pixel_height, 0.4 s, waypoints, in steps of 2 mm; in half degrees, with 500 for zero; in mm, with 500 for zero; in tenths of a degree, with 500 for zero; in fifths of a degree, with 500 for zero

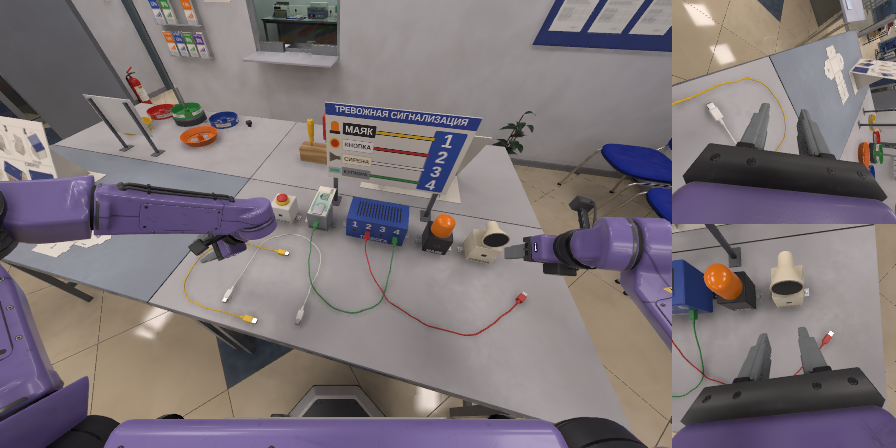R 436 444 294, 7 87 50, 99 1 -15, 40. L -332 468 325, -79 61 4, -40 -57 72, 40. Base. Head 0 49. Camera 1457, 0 75 66, 100 0 0

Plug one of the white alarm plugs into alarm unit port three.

R520253507 L217252481487450466500 B500500500 E500500
